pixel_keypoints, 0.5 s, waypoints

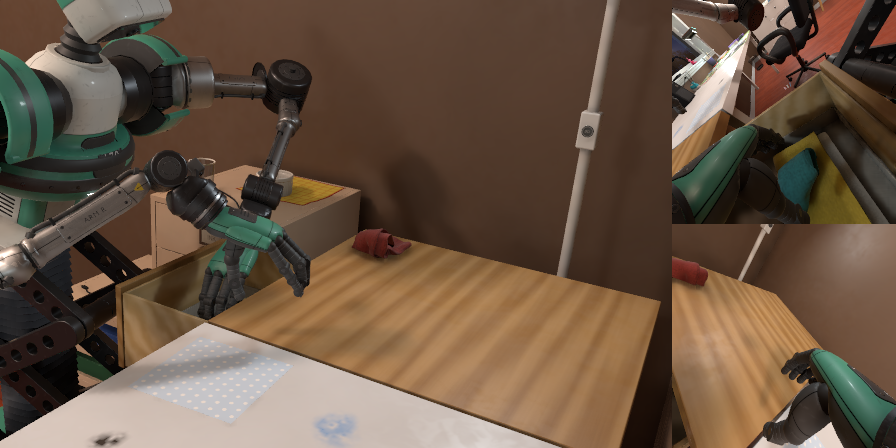R -97 91 1008, 15 93 34, 99 -15 -1, 70, tips 15 4 124, 21 89 125, 4 90 125, -12 90 121, -28 92 108. L -204 150 1255, -7 95 30, 38 -25 89, 96, tips 15 10 124, 22 -103 125, 4 -104 126, -13 -104 122, -28 -102 103. Base. Camera 670, 7 -94 -33

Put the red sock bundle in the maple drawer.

R417471498400595498464580498t500499500i500501500m500500500r500502500l500501500 L404455506414540501386564502t500497501i499503501m500503500r500502500l500502501 B500500500
